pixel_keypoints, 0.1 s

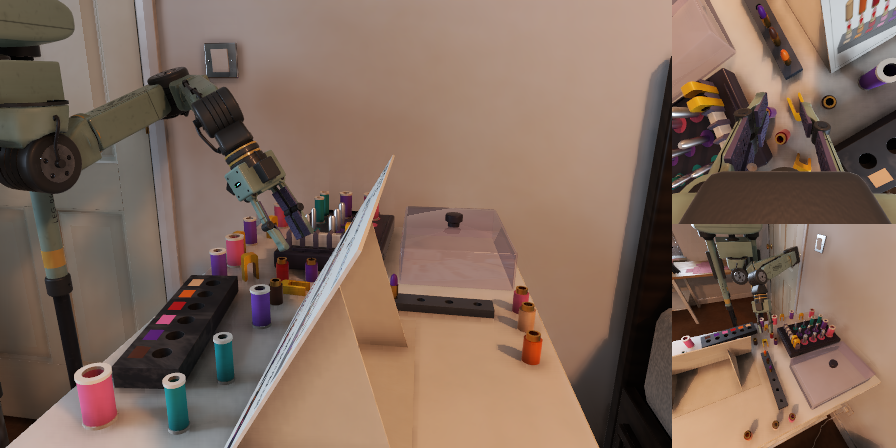R -81 18 901, 50 86 11, -61 44 -66, 41. Base. Camera 377, -1 -96 -28

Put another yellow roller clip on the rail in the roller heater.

R416430491462506490437531494 B500500500
